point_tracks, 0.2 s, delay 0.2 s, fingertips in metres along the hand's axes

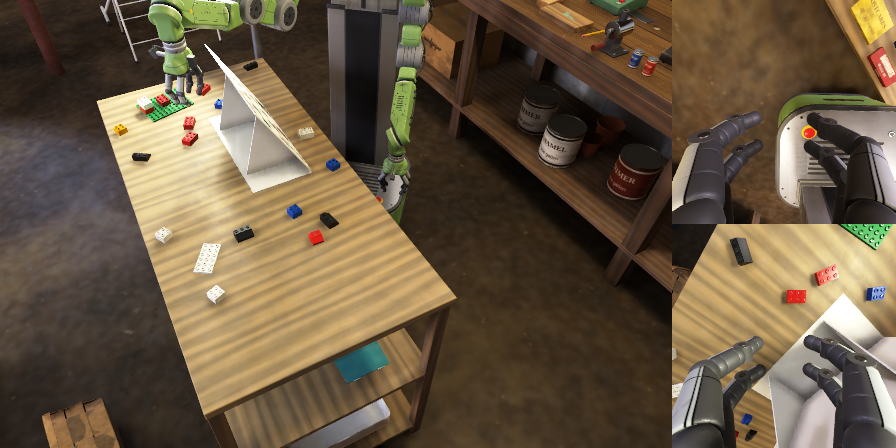R -431 -374 1532, 1 67 74, 35 -69 63, 44, tips 18 -30 147, 18 30 147, -18 30 147, -18 -30 146. L 228 -144 2077, 2 68 73, -97 -18 19, 49, tips 18 33 146, 18 -33 146, -18 -33 146, -18 33 146. Base. Camera 1865, -2 -68 -73
0: (177.4, 57.3, 1.443)
1: (181.2, 100.7, 1.512)
2: (192.8, 88.8, 1.552)
3 thumb: (0.018, -0.030, 0.147)
4 index: (0.018, 0.030, 0.147)
5 middle: (-0.018, 0.030, 0.147)
6 ring: (-0.018, -0.030, 0.146)
10: (394.6, 163.4, 1.990)
11: (384.0, 185.2, 2.084)
12: (401.3, 188.1, 2.071)
13 thumb: (0.018, 0.033, 0.146)
14 index: (0.018, -0.033, 0.146)
15 middle: (-0.018, -0.033, 0.146)
16 ring: (-0.018, 0.033, 0.146)
base: (0.000, 0.000, 0.000)

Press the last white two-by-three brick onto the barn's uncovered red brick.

0: (197.7, 53.4, 1.358)
1: (202.5, 100.0, 1.425)
2: (211.1, 86.9, 1.467)
3 thumb: (0.018, -0.031, 0.146)
5 middle: (-0.018, 0.030, 0.146)
6 ring: (-0.018, -0.031, 0.146)
10: (394.6, 163.4, 1.990)
11: (384.0, 185.2, 2.084)
12: (401.4, 188.1, 2.071)
